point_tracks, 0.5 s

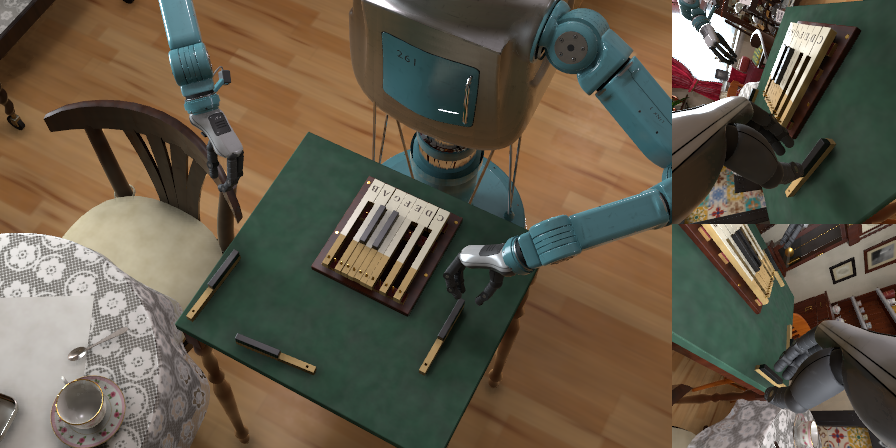R -218 -87 1761, -19 75 64, 66 58 -48, 22, tips 15 28 124, 21 65 125, 4 65 125. L 239 124 1655, -15 76 63, 86 42 -29, 22, tips 15 -28 125, 21 -65 125, 4 -65 125. Base. Camera 2406, -4 -49 -87
0: (227.0, 125.4, 1.685)
1: (213.2, 170.8, 1.771)
2: (226.5, 183.2, 1.751)
3: (0.015, 0.028, 0.124)
4: (0.021, 0.065, 0.125)
5: (0.004, 0.065, 0.125)
10: (486.6, 242.1, 1.579)
11: (480.1, 297.7, 1.649)
12: (458.8, 287.4, 1.661)
13: (0.015, -0.028, 0.125)
14: (0.021, -0.065, 0.125)
15: (0.004, -0.065, 0.125)
base: (0.000, 0.000, 0.000)

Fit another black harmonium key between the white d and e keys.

0: (227.0, 124.8, 1.685)
1: (213.2, 170.4, 1.771)
2: (226.5, 182.7, 1.751)
10: (486.7, 241.4, 1.579)
11: (480.2, 297.1, 1.649)
12: (458.9, 286.8, 1.661)
base: (0.047, -0.017, 0.002)
